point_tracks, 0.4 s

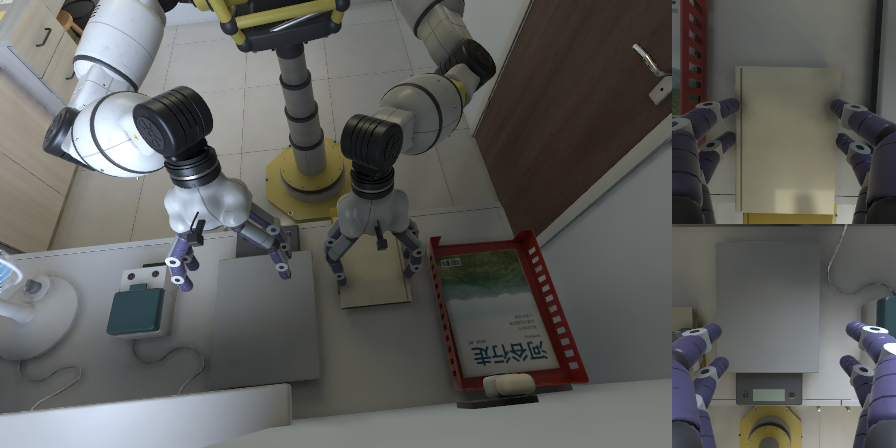R -218 94 739, 9 75 65, -99 12 0, 187, tips 29 -106 235, 29 106 235, -29 106 235, -29 -106 235. L 92 100 822, 9 73 68, -99 11 1, 134, tips 29 81 236, 29 -78 235, -29 -91 235, -29 97 234. Camera 1629, -6 -47 -88
0: (218.4, 225.0, 0.661)
1: (282.5, 260.1, 0.739)
2: (189.1, 271.5, 0.739)
3: (0.029, -0.106, 0.235)
4: (0.029, 0.106, 0.235)
5: (-0.029, 0.106, 0.235)
6: (-0.029, -0.106, 0.235)
10: (372.1, 228.9, 0.740)
11: (341.4, 267.5, 0.823)
12: (403.9, 260.5, 0.822)
13: (0.029, 0.081, 0.236)
14: (0.029, -0.078, 0.235)
15: (-0.029, -0.091, 0.235)
16: (-0.029, 0.097, 0.234)

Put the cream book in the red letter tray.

0: (218.5, 224.9, 0.660)
1: (282.5, 260.0, 0.739)
2: (189.2, 271.4, 0.739)
3: (0.029, -0.106, 0.234)
6: (-0.029, -0.107, 0.235)
10: (373.2, 216.5, 0.691)
11: (343.6, 258.4, 0.773)
12: (403.6, 251.7, 0.773)
13: (0.029, 0.064, 0.236)
14: (0.029, -0.042, 0.232)
15: (-0.029, -0.053, 0.236)
16: (-0.029, 0.053, 0.236)
